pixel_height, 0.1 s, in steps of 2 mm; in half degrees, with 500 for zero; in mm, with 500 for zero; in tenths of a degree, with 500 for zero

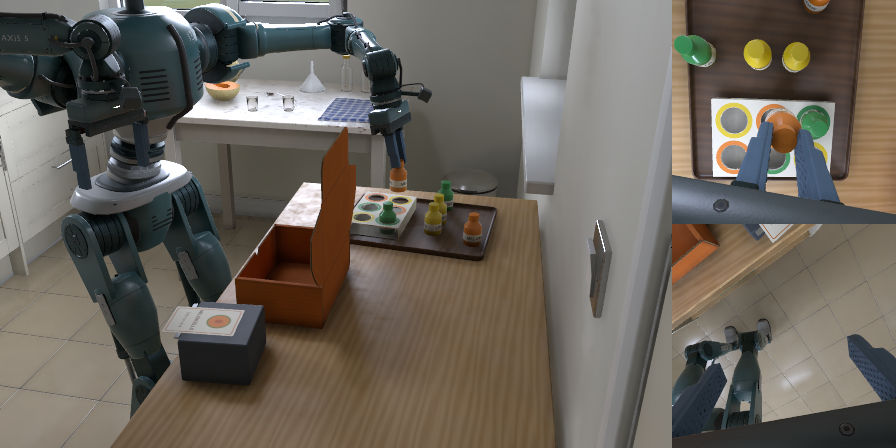R -358 397 1079, 0 100 0, -54 0 -84, 110. L 133 528 1484, 20 97 -12, -48 -1 -88, 21. Base. Camera 1536, 0 42 91, 100 1 0

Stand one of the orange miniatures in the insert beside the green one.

R114169570 L394167493500500501496 B500500500
